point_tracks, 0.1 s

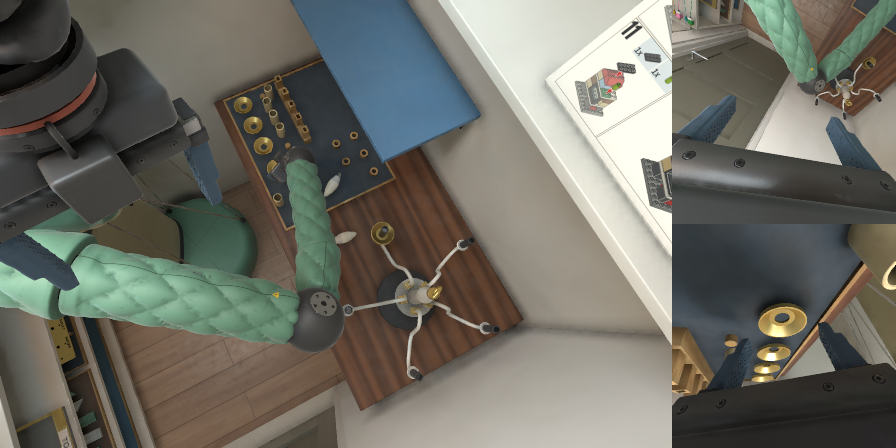R -189 -191 1230, -42 -9 90, -60 78 -20, 80. L -152 2 287, -5 51 86, 76 -54 36, 110. Base. Camera 1215, 2 -24 -97
0: (289.2, 163.2, 1.121)
1: (287.5, 154.2, 1.240)
2: (268.5, 176.7, 1.219)
10: (40.7, 104.6, 0.184)
11: (213.0, 183.9, 0.311)
12: (52.1, 274.6, 0.264)
base: (0.000, 0.000, 0.000)

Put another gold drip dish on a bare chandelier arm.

0: (288.6, 163.4, 1.131)
1: (287.0, 154.5, 1.249)
2: (268.1, 176.7, 1.229)
10: (40.8, 103.7, 0.184)
11: (213.1, 183.3, 0.311)
12: (52.2, 273.9, 0.264)
